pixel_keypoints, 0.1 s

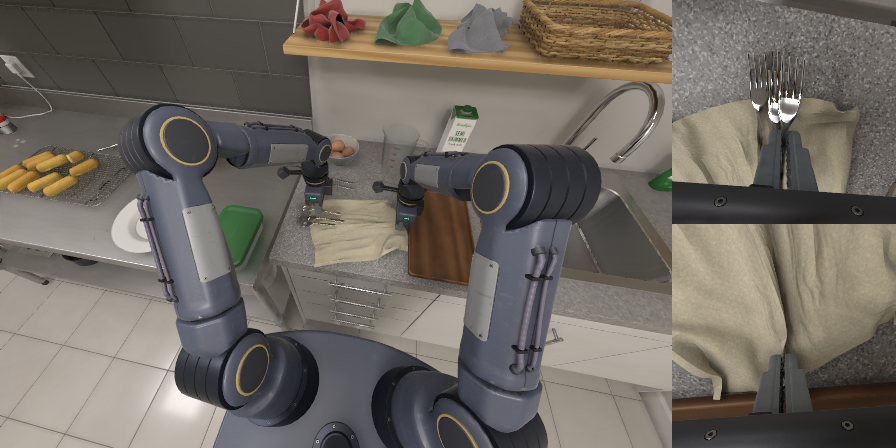R 196 4 757, 0 59 81, 19 -79 58, 2. L -54 -50 759, 0 59 80, 11 -80 59, 5. Base. Head 11 54. Camera 636, 0 -59 -81

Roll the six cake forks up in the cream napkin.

R571462500561503504562498496 L485416542487456534487461541 B500500500
